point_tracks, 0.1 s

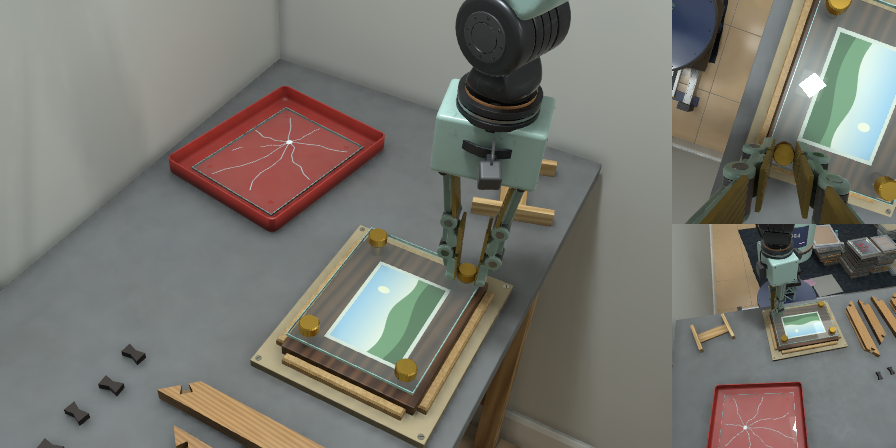R 170 48 1037, -2 73 68, -95 -23 22, 24. Camera 808, 2 -74 -68
0: (481.1, 189.4, 0.956)
1: (485.1, 265.0, 1.033)
2: (451.1, 256.9, 1.042)

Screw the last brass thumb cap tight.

0: (480.9, 189.6, 0.955)
1: (474.8, 265.1, 1.032)
2: (461.2, 257.7, 1.041)
